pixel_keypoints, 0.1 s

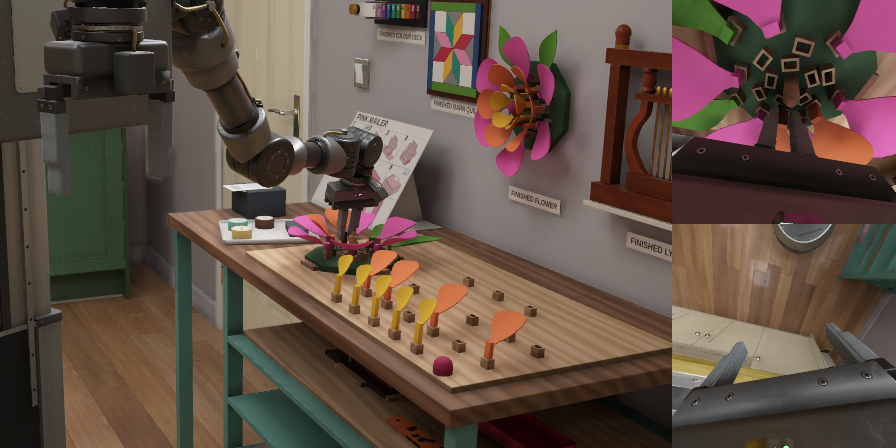R -210 -48 922, -2 97 23, 59 -17 79, 110. L 23 21 2177, -14 89 44, -89 8 -44, 16. Base. Camera 1432, 2 -97 -23

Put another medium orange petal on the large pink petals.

R273228500 L518431497503506497518503497
